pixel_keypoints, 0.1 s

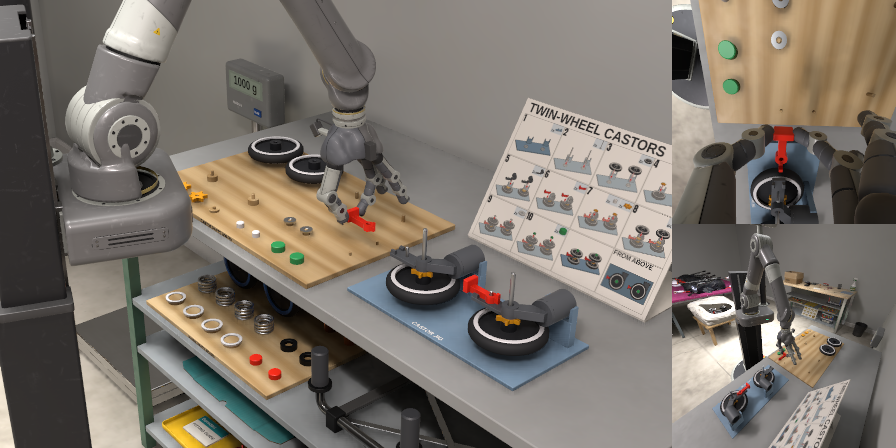R 31 -29 1848, 4 88 47, 77 -33 55, 22, tips 0 -24 175, 30 103 172, 0 21 178, -30 104 172. Base. Camera 907, 0 -90 -44

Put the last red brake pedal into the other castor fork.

R532385475528478478539470474t500512495i500492503m500481492r500496502 B500500500
